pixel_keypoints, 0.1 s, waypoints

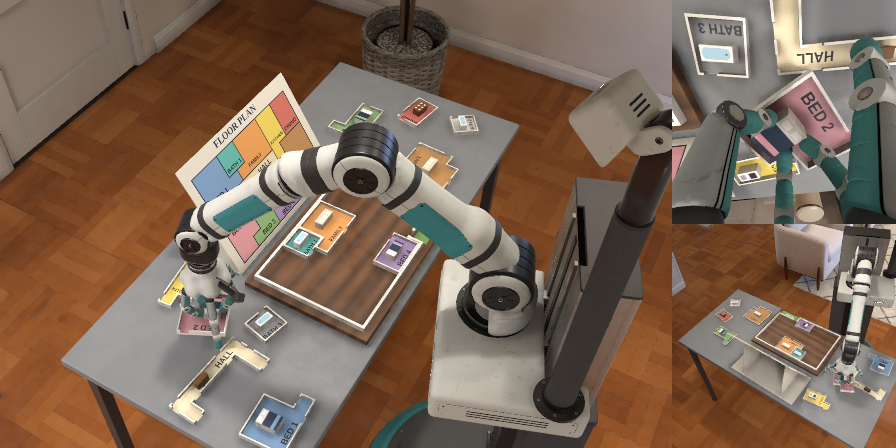R -271 179 1730, 0 66 75, -100 -5 4, 34, tips 0 -25 147, 94 -30 144, 14 20 146, -14 20 146, -90 -29 144. Base. Camera 1505, 0 -67 -75

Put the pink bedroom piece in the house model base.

R392567503406620501390612505t500510496i500500500m497494497r503494497l500500500 B500500500
